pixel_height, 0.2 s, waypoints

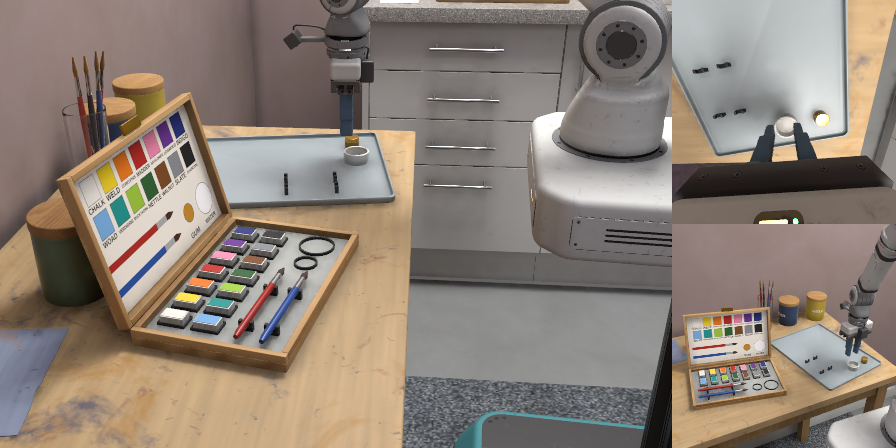R 13 490 1308, 0 100 -1, 4 1 100, 26. Base. Camera 562, 0 46 89, 100 1 0

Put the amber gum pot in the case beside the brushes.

R349119061501508500500 B500500500
